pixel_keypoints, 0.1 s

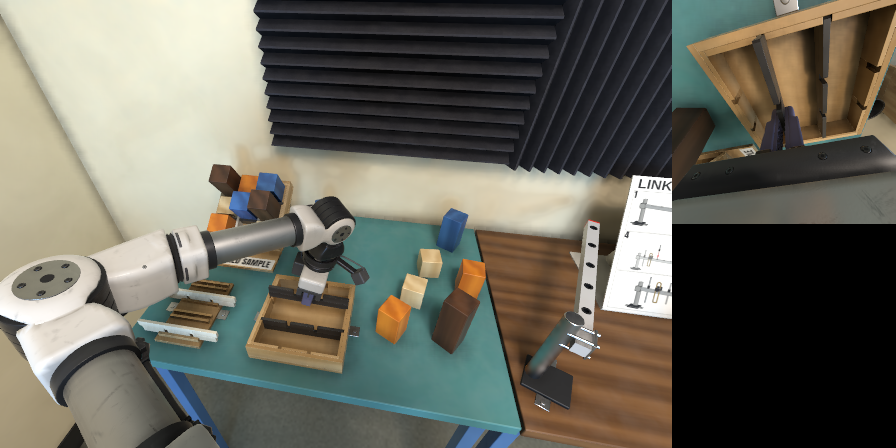R -60 157 691, -24 73 64, -18 62 -77, 5. Base. Camera 613, 0 -78 -63

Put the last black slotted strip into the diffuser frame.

R481555504472605501471615508 B500500500
